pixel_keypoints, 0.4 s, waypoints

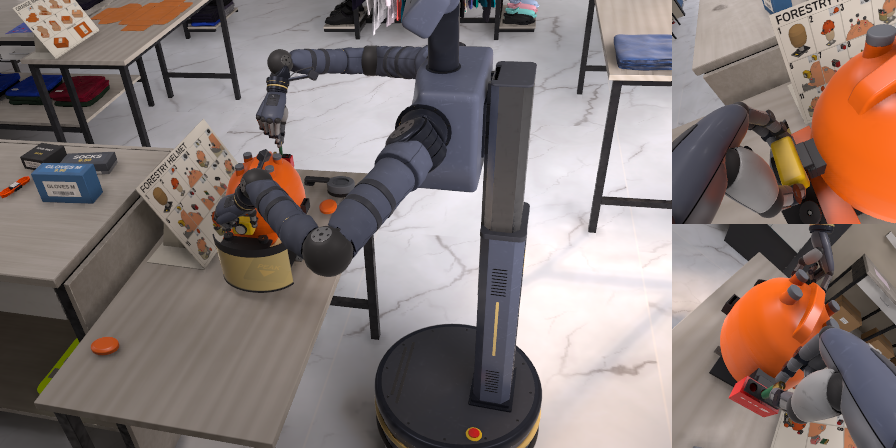R -159 -235 1850, 5 84 54, -26 53 -81, 0, tips 15 38 124, 16 58 125, 7 45 62, -10 42 56, -22 42 51. L -236 -3 1637, 19 54 82, 96 7 -27, 47, tips 15 -17 124, 24 -79 125, 5 -79 125, -10 -43 56, -22 -42 51. Base. Camera 1163, -9 -81 -58

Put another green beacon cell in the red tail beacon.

R438313498445370500441376496t501512496i502489495m500500500r500500501l501499501 L391457501415498502397496500t506455483i498524495m500525492r500500500l500500500 B500500500
